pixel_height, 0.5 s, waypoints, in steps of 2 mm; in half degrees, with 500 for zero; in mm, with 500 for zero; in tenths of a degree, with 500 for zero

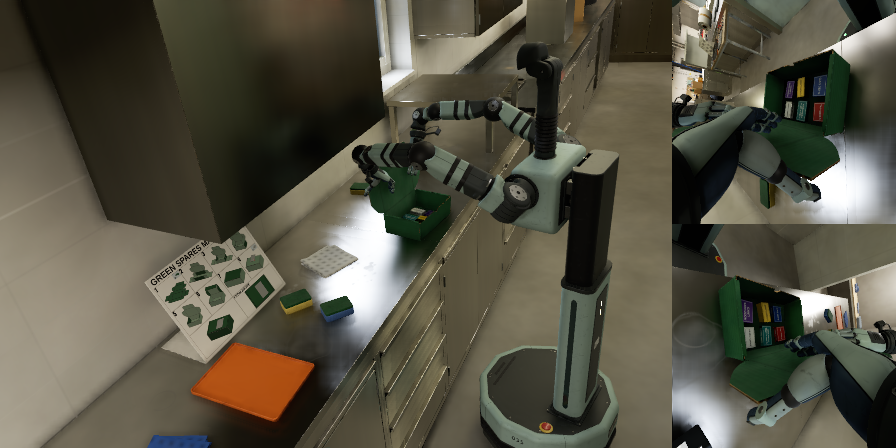R 200 897 2036, -26 95 20, -14 17 -98, 81, tips 12 -15 100, 17 91 103, 4 95 102, -10 96 99. L 40 900 1837, -25 95 20, -91 -17 -37, 81, tips 12 16 100, 17 -94 101, 3 -95 102, -11 -95 99. Base. Camera 1975, -7 48 87, 99 14 0

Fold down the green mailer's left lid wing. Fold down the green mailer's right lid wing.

R415166540495520505500t501501500i500496501m500496503r500490503 L383191539506479496500t500499501i500505503m500505503r500510502
